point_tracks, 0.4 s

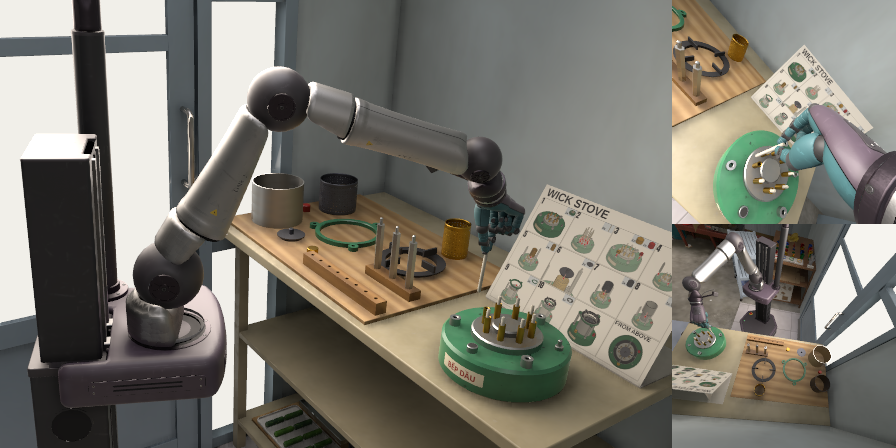R 291 42 1390, -3 91 41, 62 -31 73, 0, tips 15 38 124, 16 55 125, 7 45 63, -10 42 56, -22 41 51. Base. Camera 776, 6 -93 -37
0: (494.5, 186.4, 1.340)
1: (484.3, 246.5, 1.382)
2: (489.2, 243.0, 1.397)
3: (0.015, 0.038, 0.124)
4: (0.016, 0.055, 0.125)
5: (0.007, 0.045, 0.063)
6: (-0.010, 0.042, 0.056)
7: (-0.022, 0.041, 0.051)
base: (0.000, 0.000, 0.000)

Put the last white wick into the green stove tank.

0: (502.6, 196.3, 1.330)
1: (492.5, 256.5, 1.372)
2: (497.8, 253.1, 1.386)
3: (0.016, 0.049, 0.120)
4: (0.018, 0.043, 0.121)
6: (-0.011, 0.042, 0.056)
7: (-0.021, 0.041, 0.051)
